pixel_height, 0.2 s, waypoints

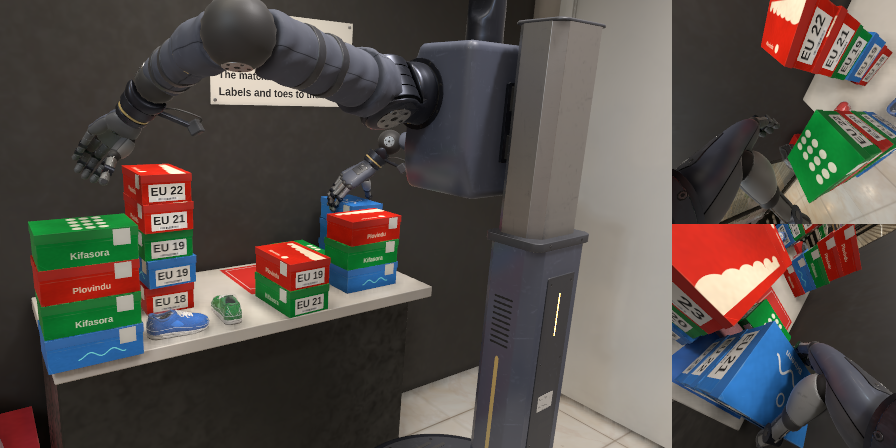R 56 325 1615, -14 91 39, -84 9 -53, 96, tips 17 -19 120, 21 113 120, 4 109 125, -12 108 122, -28 104 102. L -435 170 980, -42 83 -38, 53 -11 -84, 96, tips 15 26 115, 21 -119 116, 4 -119 117, -12 -120 113, -28 -114 95. Base. Camera 508, 1 23 97, 100 -4 0

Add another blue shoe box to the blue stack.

R350204182500500500499t499498499i500502498m500503498r500504498l500504497 L095180338t500500500i500500500m500499501r500500500l499498498 B500500500
